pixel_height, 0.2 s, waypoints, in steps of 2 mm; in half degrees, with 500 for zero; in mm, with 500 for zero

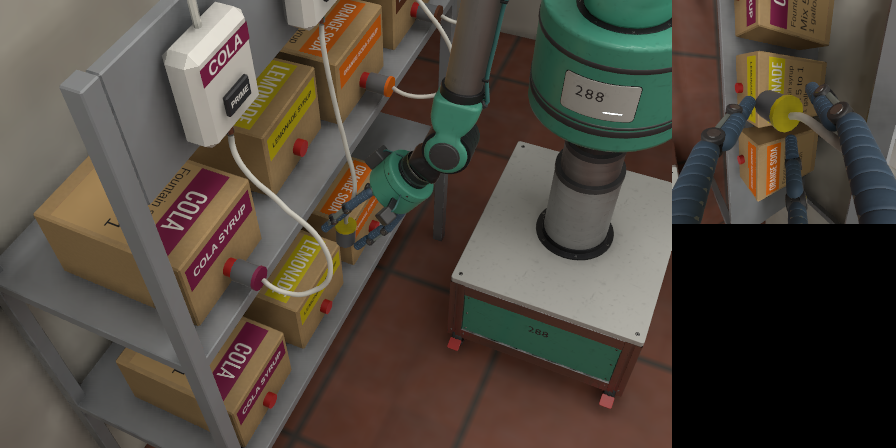R -63 1132 958, -64 77 8, -72 -55 -42, 72. Camera 1933, -5 76 65, 100 7 0

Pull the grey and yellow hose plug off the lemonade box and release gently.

R351221406500500500507
